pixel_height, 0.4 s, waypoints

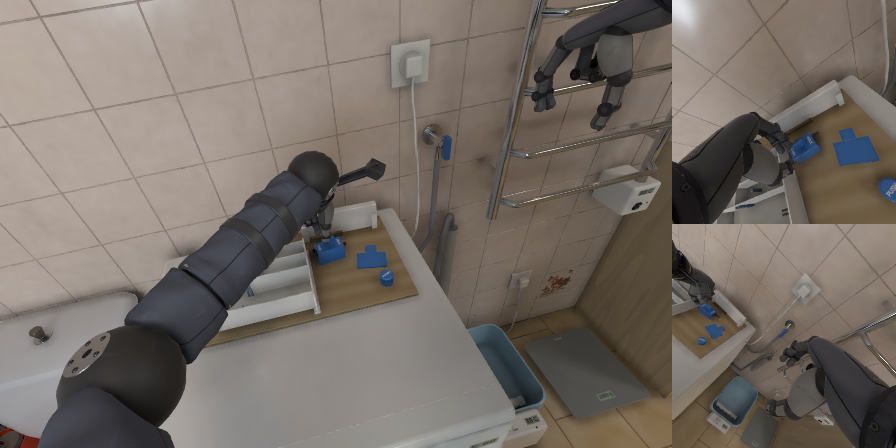R 284 200 431, 0 100 0, -38 0 93, 62, tips 15 8 124, 24 85 126, 6 85 125, -10 40 67, -21 39 60. L -78 441 510, 0 100 0, 29 0 -96, 15, tips 15 -32 124, 23 -62 126, 6 -63 125, -10 -40 66, -21 -39 59. Base. Camera 548, -8 63 77, 99 12 0

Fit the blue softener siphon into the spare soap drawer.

R570108349500500500501t500500500i500500500m500500500r499500499l501500500 L324230105500500500503t500502500i500499500m500499500r500500500l500500500 B500500500
